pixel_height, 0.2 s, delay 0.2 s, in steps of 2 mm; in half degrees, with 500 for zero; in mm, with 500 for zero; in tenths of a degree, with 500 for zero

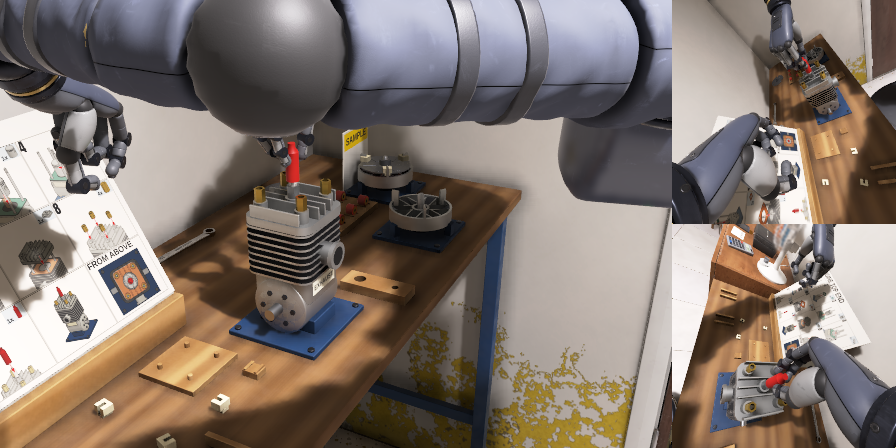R -63 319 915, 2 100 -2, -85 0 -52, 10, tips 14 32 125, 25 60 127, 6 55 124, -10 41 60, -22 40 55. L -249 287 718, 0 100 0, -23 0 -97, 12, tips 17 -28 106, 17 -67 108, 7 -43 74, -10 -40 66, -22 -39 59. Base. Camera 1380, -1 42 91, 100 1 0

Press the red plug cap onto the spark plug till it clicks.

R290150531500500500509t500495500i500506500m500505500r500500499l500500499 L101186547500500500501t500500500i500499499m500500500r500500500l500500500 B500500500
